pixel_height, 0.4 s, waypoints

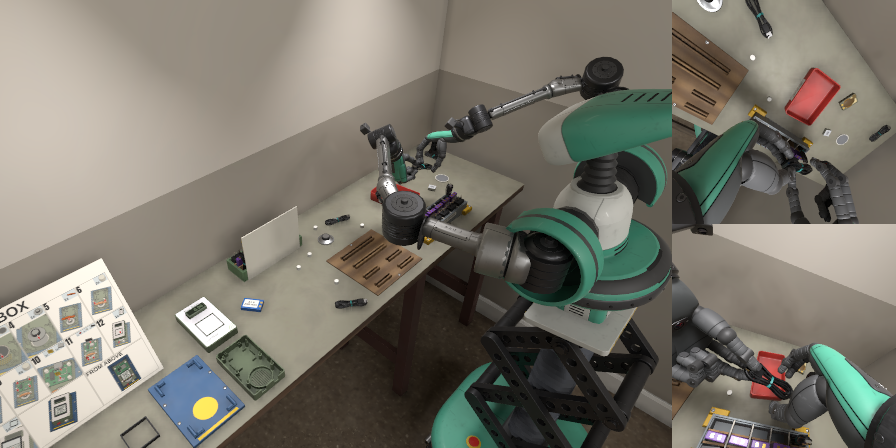R 288 771 1282, -27 95 -15, -58 -3 81, 43, tips 14 18 124, 24 75 125, 6 76 125, -10 41 62, -22 40 56. L 238 761 1247, 78 31 55, 27 -95 15, 9, tips 16 -34 124, 24 -58 125, 7 -58 125, -10 -42 56, -22 -42 51. Base. Camera 964, 0 62 78, 100 0 0

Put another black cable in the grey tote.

R430156216500500500499t500500500i500500500m500500500r500500503l500500502 L412166203500500500491t501488497i499504498m499507497r500500500l501501501
